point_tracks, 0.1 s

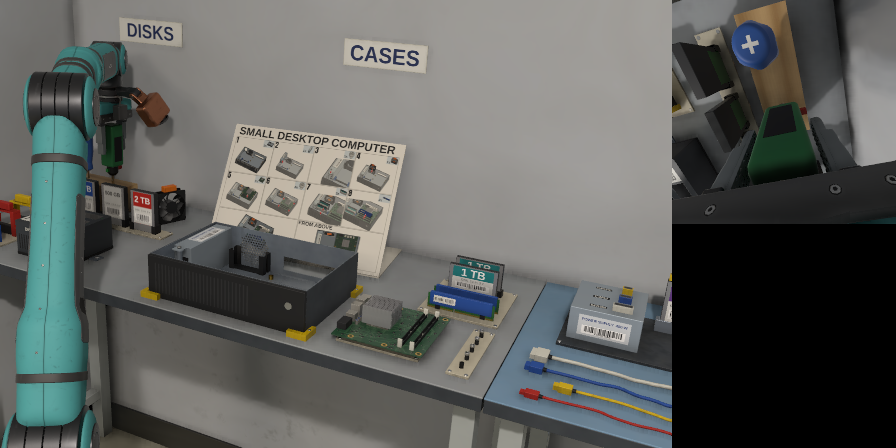R -576 -197 1915, -6 94 32, 47 -26 85, 58. Base. Camera 1430, 5 -94 -32
0: (108.7, 99.6, 1.876)
1: (99.6, 148.9, 1.882)
2: (121.4, 143.6, 1.948)
base: (0.000, 0.000, 0.000)

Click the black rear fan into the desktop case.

0: (107.6, 83.8, 1.863)
1: (98.5, 133.5, 1.869)
2: (120.5, 128.7, 1.935)
